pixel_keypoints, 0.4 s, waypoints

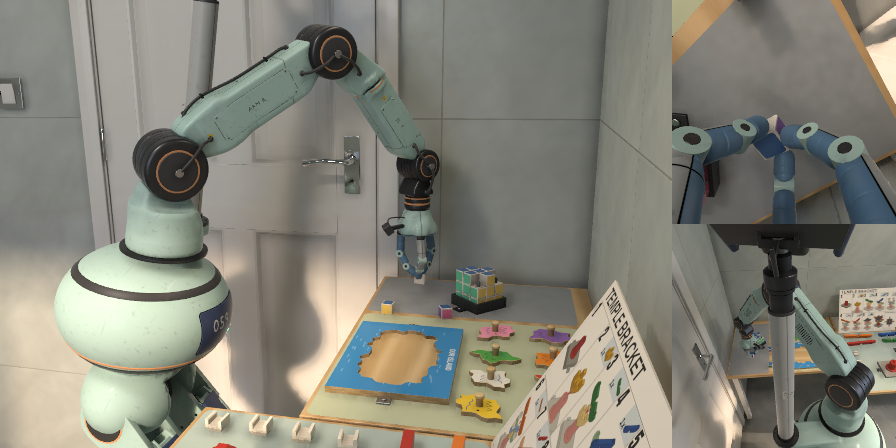R 188 108 1595, 1 97 24, -12 -24 96, 15, tips 0 -22 146, 5 3 146, -16 10 146. Base. Camera 1277, -2 -97 -24

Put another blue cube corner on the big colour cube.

R585461490582539495586535485t500509497i492496496m511491494 B500500500
